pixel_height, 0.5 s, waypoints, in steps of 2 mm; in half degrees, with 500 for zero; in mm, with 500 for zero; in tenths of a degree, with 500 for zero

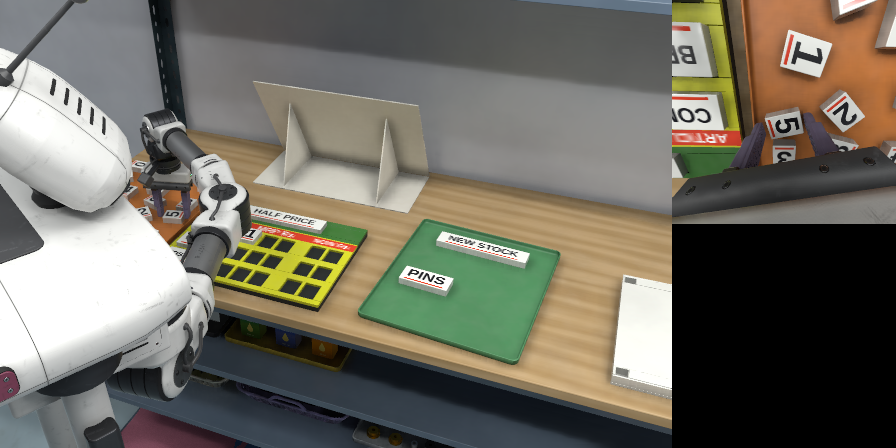R -393 893 1430, -1 100 1, -99 -1 13, 54. Base. Camera 1801, -1 55 84, 100 1 0

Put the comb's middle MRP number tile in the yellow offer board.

R173211454500500500481 B500500500
